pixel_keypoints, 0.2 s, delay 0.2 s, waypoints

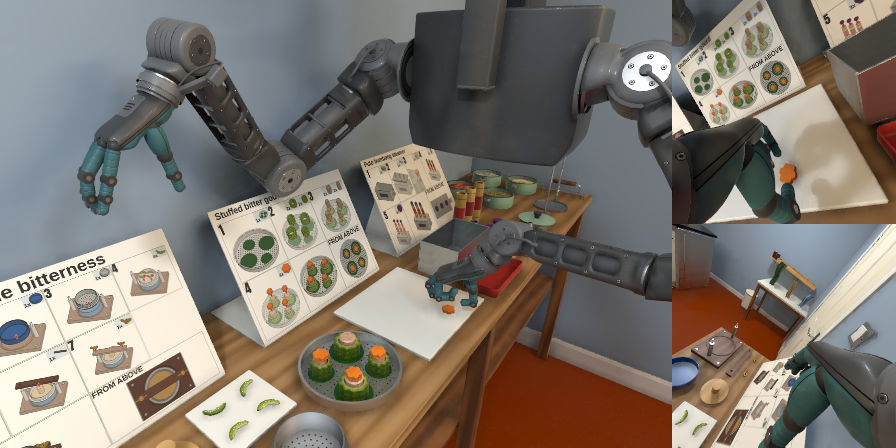R -279 -43 607, 0 92 40, -63 31 -71, 96, tips 15 -12 123, 21 106 124, 4 106 125, -13 107 122. L 265 186 979, 0 91 40, 93 14 -34, 26, tips 16 -18 107, 17 -75 108, 6 -43 74, -10 -40 66. Camera 1427, 0 -92 -40

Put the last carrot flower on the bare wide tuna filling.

R290327500t500500500i500500500r500500500 L618551500623622499600615501t500501501i500499500m500500500r500500500
